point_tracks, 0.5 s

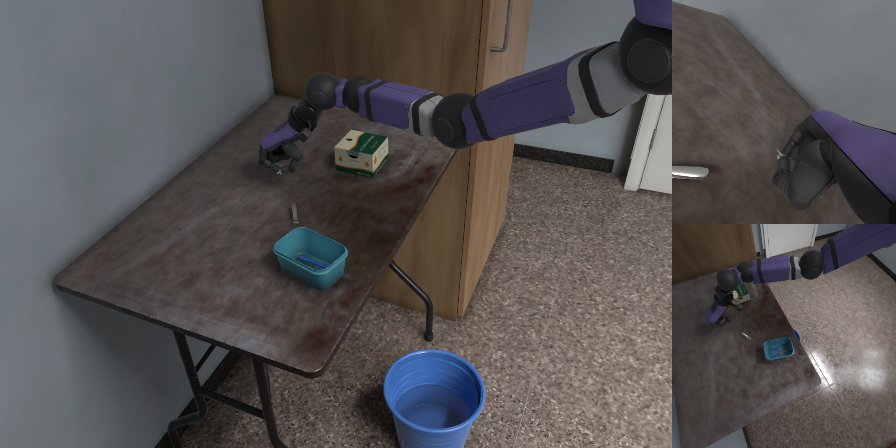R -127 -116 1398, 6 79 61, -96 -11 25, 0, tips 17 39 103, 20 52 103, 7 31 74, -8 28 67, -16 30 58. Camera 1554, -6 -79 -60
0: (273.1, 126.1, 1.325)
1: (283.8, 173.0, 1.395)
2: (275.7, 172.2, 1.400)
3: (0.017, 0.039, 0.103)
4: (0.020, 0.052, 0.103)
5: (0.007, 0.031, 0.074)
6: (-0.008, 0.028, 0.067)
7: (-0.016, 0.030, 0.058)

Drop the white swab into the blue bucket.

0: (272.9, 124.8, 1.323)
1: (283.8, 172.0, 1.393)
2: (275.6, 171.2, 1.398)
3: (0.018, 0.047, 0.099)
4: (0.022, 0.045, 0.097)
5: (0.007, 0.033, 0.071)
6: (-0.008, 0.029, 0.063)
7: (-0.016, 0.031, 0.058)
